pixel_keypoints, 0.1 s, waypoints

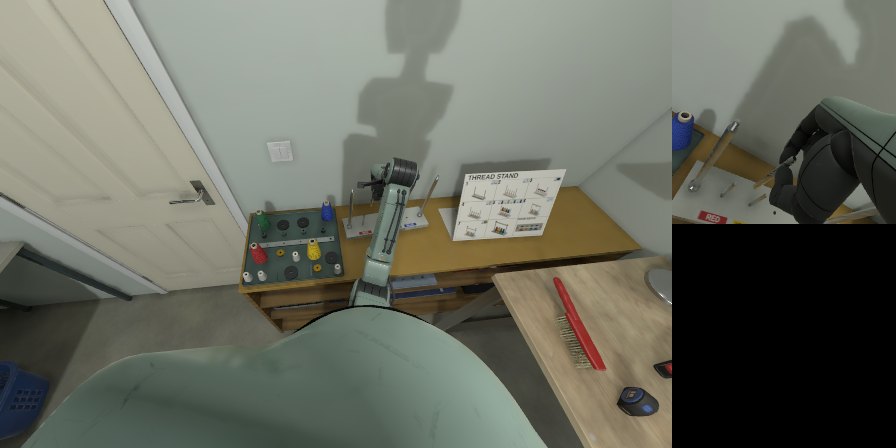R 145 -116 838, -1 52 85, -1 -85 52, 0, tips 22 43 128, 25 64 131, 8 54 76, -13 52 68. Base. Head 24 54. Camera 865, 0 -59 -81

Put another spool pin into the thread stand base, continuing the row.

R552423547547458542546452542t501506498i501495497m500500501r500499501 B500500500 E498500
